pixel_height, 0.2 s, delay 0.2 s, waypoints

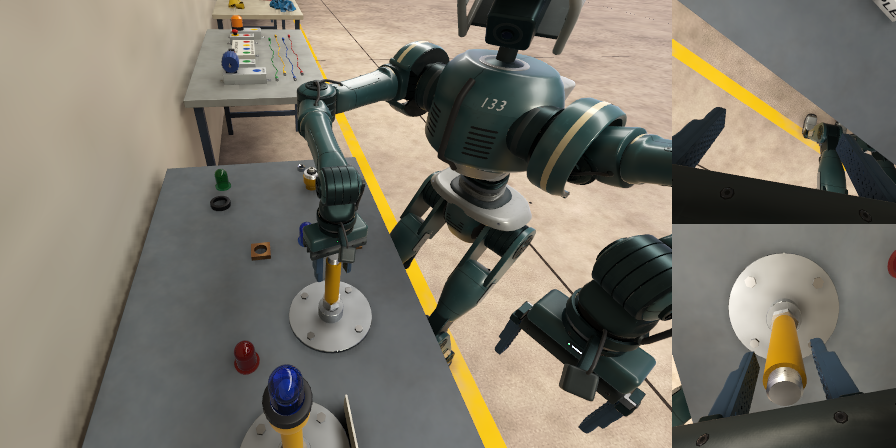R 17 532 462, 0 100 0, -91 0 -42, 52. L 291 440 203, 0 100 0, -57 0 82, 110. Base. Camera 684, 3 66 75, 100 -4 0

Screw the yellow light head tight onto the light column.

R333251202500499500524 L543379244 B500500500
